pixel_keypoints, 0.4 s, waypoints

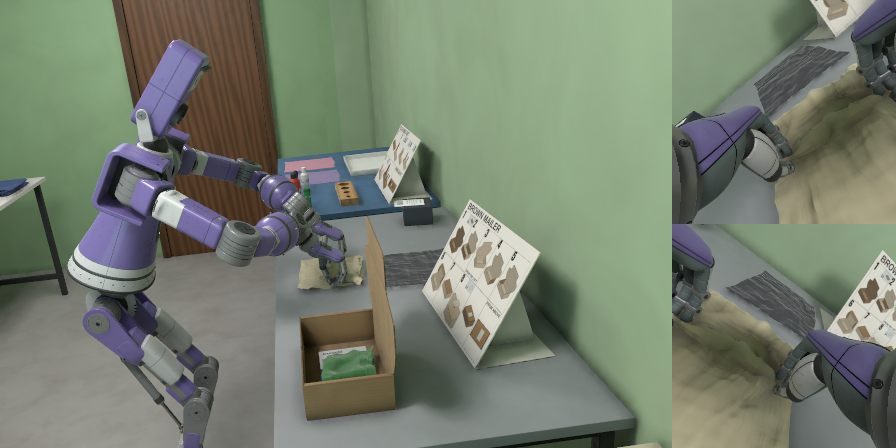R -6 174 1845, 10 94 33, 99 -9 -4, 4, tips 15 37 125, 21 57 126, 4 54 126, -13 53 122. L -6 118 2009, 10 94 32, -99 9 4, 7, tips 15 -34 124, 21 -57 125, 4 -54 125, -12 -51 122. Base. Camera 779, -9 -94 -33

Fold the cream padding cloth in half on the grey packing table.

R493529500495583500500583500t499510499i500491499m500492500r500494500 L494501500495551500500551500t500493500i500506500m500506500r500505500 B500500500
